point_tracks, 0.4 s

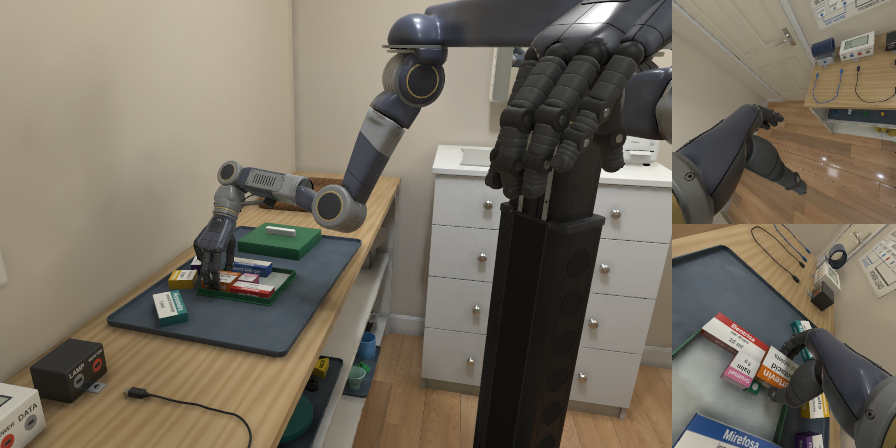R -265 122 1151, -4 94 34, -29 31 -90, 51, tips 15 13 124, 23 79 125, 6 79 125, -10 42 56, -22 42 51. L 168 -44 369, 0 94 34, 88 -16 44, 96, tips 15 12 123, 21 -106 124, 4 -106 125, -12 -107 122, -28 -104 102. Base. Camera 542, 0 -94 -33
0: (218.2, 226.9, 1.110)
1: (227.9, 269.4, 1.183)
2: (212.5, 281.9, 1.119)
3: (0.015, 0.013, 0.124)
4: (0.023, 0.079, 0.125)
5: (0.006, 0.079, 0.125)
6: (-0.010, 0.042, 0.056)
7: (-0.022, 0.042, 0.051)
10: (589.1, -13.5, 0.329)
11: (610.7, 156.7, 0.395)
12: (503.6, 172.9, 0.344)
13: (0.015, 0.012, 0.123)
14: (0.021, -0.106, 0.124)
15: (0.004, -0.106, 0.125)
16: (-0.012, -0.107, 0.122)
17: (-0.028, -0.104, 0.102)
base: (0.000, 0.000, 0.000)

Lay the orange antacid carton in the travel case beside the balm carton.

0: (217.3, 229.5, 1.110)
1: (225.6, 273.1, 1.176)
2: (213.4, 283.1, 1.125)
3: (0.015, 0.024, 0.123)
4: (0.023, 0.072, 0.125)
5: (0.006, 0.073, 0.124)
7: (-0.021, 0.041, 0.051)
10: (589.0, -13.4, 0.329)
11: (610.6, 156.9, 0.395)
12: (503.5, 173.0, 0.344)
